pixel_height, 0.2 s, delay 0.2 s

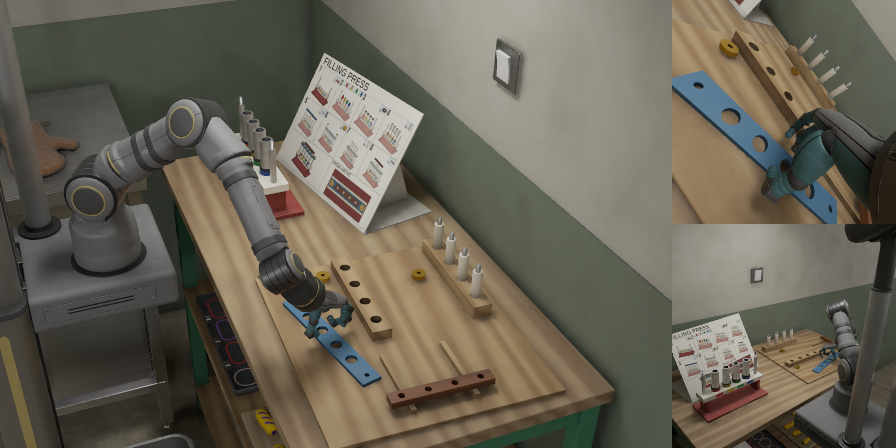R -13 1055 1274, -1 100 1, 84 0 54, 31, tips 13 10 92, 13 71 96, 5 37 62. Base. Camera 1085, 0 54 84, 100 0 0

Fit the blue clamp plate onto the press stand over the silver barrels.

R329332028500500500501t500498500i500500497m500500501 B500500500
